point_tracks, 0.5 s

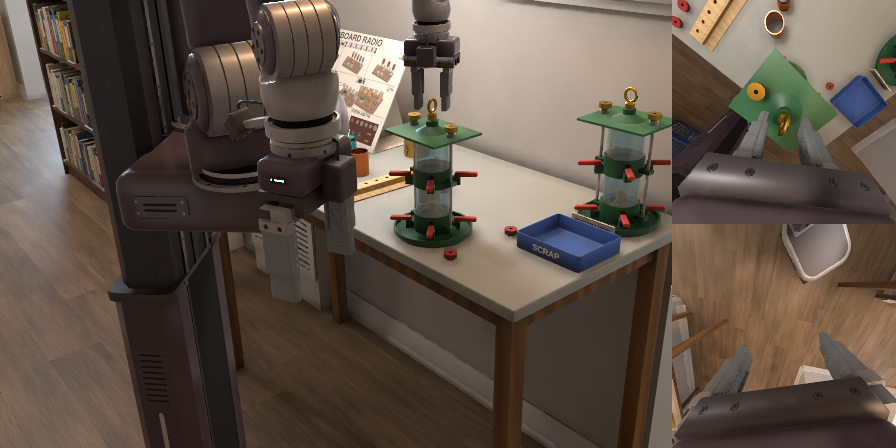R -21 39 765, 6 90 42, 50 -40 77, 94. L 183 -231 1458, 6 90 42, 92 12 -37, 42. Base. Camera 686, -6 -91 -42
0: (304.0, 148.8, 0.715)
1: (282.4, 288.9, 0.721)
2: (341.7, 239.0, 0.809)
10: (430.8, 38.2, 1.407)
11: (447.0, 102.6, 1.446)
12: (415.4, 100.8, 1.469)
base: (0.000, 0.000, 0.000)

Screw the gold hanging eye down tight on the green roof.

0: (304.3, 148.8, 0.715)
1: (282.6, 288.8, 0.721)
2: (341.8, 239.0, 0.809)
10: (431.0, 38.1, 1.407)
11: (442.4, 98.1, 1.475)
12: (419.7, 105.4, 1.439)
